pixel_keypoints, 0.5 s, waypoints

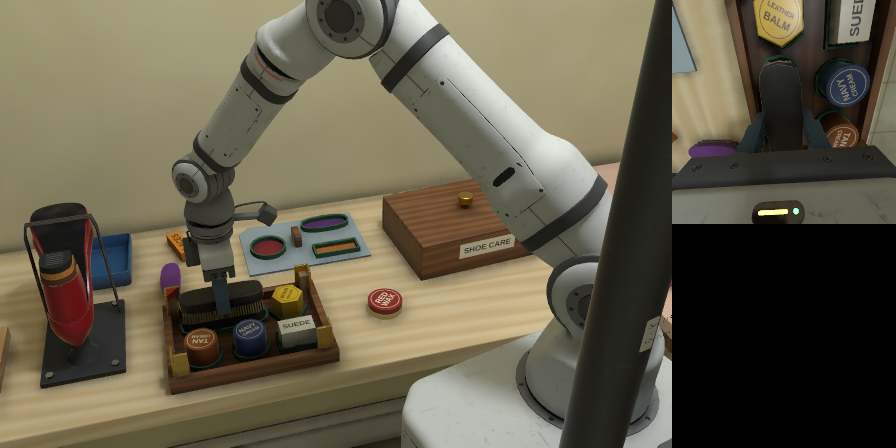R -184 116 1136, 2 84 54, 26 51 -82, 44. Base. Camera 769, -2 -84 -54

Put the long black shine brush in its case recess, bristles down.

R377524507383600505387633508
